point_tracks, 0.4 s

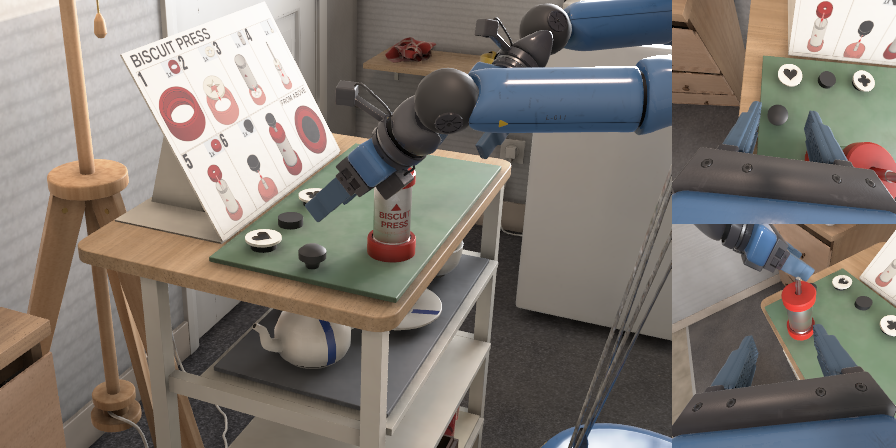R 176 -118 1260, -59 75 -30, -71 -30 64, 71. L -6 -32 1179, -60 49 63, 52 -36 77, 56. Base. Camera 579, 0 -91 -42
0: (506.7, 78.0, 1.296)
1: (487.2, 146.2, 1.231)
2: (435.6, 130.7, 1.289)
10: (389.2, 148.9, 1.103)
11: (345.7, 189.2, 1.208)
12: (315.0, 208.8, 1.150)
base: (0.000, 0.000, 0.000)

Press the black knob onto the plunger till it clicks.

0: (506.9, 78.0, 1.296)
1: (487.5, 146.2, 1.231)
2: (435.9, 130.7, 1.289)
10: (385.1, 171.6, 1.114)
11: (343.4, 211.1, 1.219)
12: (312.9, 231.5, 1.160)
